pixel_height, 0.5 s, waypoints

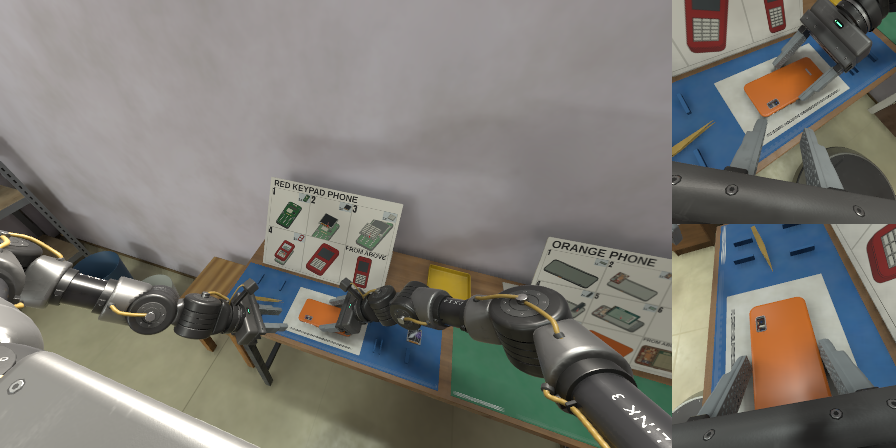R -20 750 388, -69 69 24, 33 0 95, 74. L -145 670 334, 64 70 31, 44 0 -90, 37. Camera 774, 0 70 71, 100 0 0

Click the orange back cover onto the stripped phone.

R328314023499500499515 L278318104500500500500
